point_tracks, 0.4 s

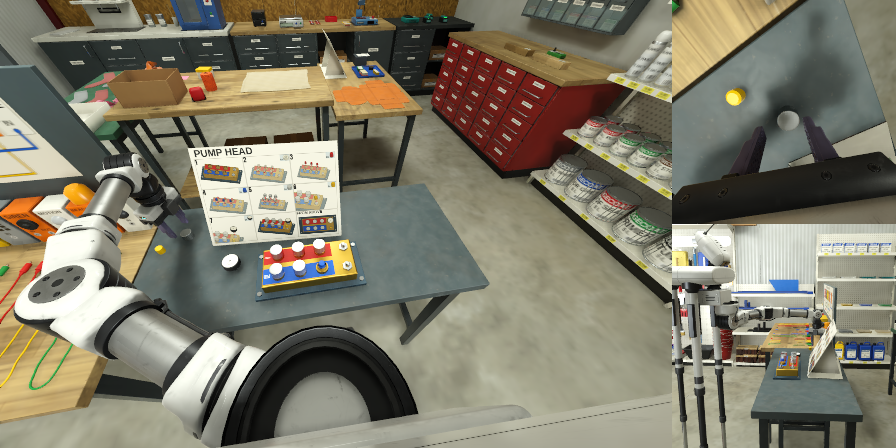R -499 10 707, 0 64 77, 17 -76 63, 50. Base. Head -7 50. Camera 605, 0 -65 -76
0: (153.1, 198.5, 0.615)
1: (169.7, 234.8, 0.685)
2: (183.4, 217.7, 0.729)
base: (0.000, 0.000, 0.000)
head: (-0.123, 0.866)

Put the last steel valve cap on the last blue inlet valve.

0: (157.4, 199.5, 0.624)
1: (173.3, 235.2, 0.694)
2: (186.6, 218.3, 0.739)
